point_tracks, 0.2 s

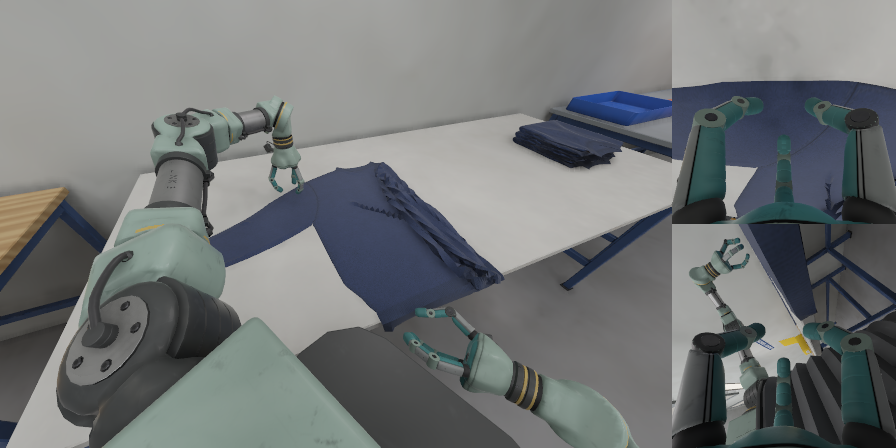R 157 208 439, -81 -27 52, -43 88 -21, 50, tips 0 -33 146, 28 17 146, -29 16 146. L -159 -132 787, 0 73 68, 18 -67 72, 55, tips 0 35 147, 31 -18 147, -30 -18 147. Base. Head 41 43. Camera 487, 0 -73 -68
0: (486.1, 366.3, 0.377)
1: (421.3, 312.2, 0.446)
2: (408.6, 346.9, 0.431)
3: (0.000, -0.033, 0.146)
4: (0.028, 0.017, 0.146)
5: (-0.029, 0.016, 0.146)
10: (284.3, 153.2, 0.704)
11: (293.0, 179.7, 0.813)
12: (286.2, 191.5, 0.760)
13: (0.000, 0.035, 0.147)
14: (0.031, -0.018, 0.147)
15: (-0.030, -0.018, 0.147)
base: (0.000, 0.000, 0.000)
head: (0.707, 0.750)

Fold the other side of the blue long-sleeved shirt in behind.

0: (480.7, 373.3, 0.394)
1: (420.9, 317.5, 0.454)
2: (406.7, 350.8, 0.441)
4: (0.028, 0.016, 0.146)
5: (-0.029, 0.016, 0.147)
10: (285.0, 156.3, 0.711)
11: (293.6, 182.1, 0.820)
12: (286.9, 194.0, 0.766)
14: (0.030, -0.018, 0.147)
15: (-0.031, -0.018, 0.147)
